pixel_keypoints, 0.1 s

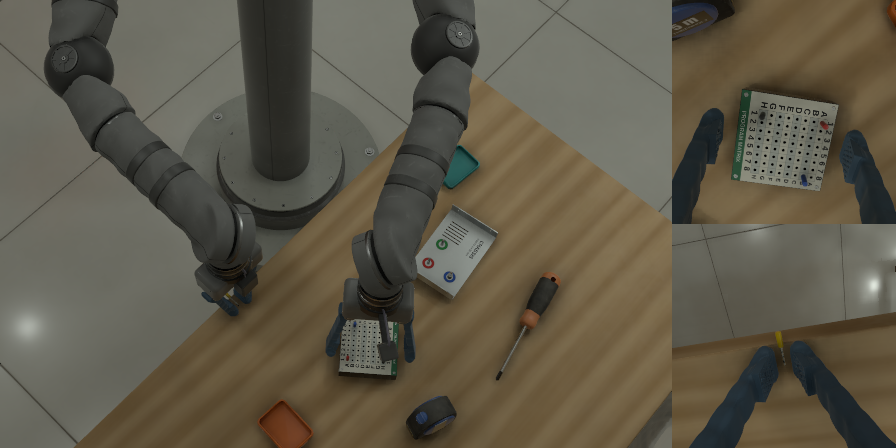R -161 122 1537, -2 44 90, 68 -65 34, 13. L 54 191 1480, -5 58 81, -100 -8 0, 106. Camera 1460, 3 -43 -90

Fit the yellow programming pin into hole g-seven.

R379548504384614500401590501 L539627507492681506573690506
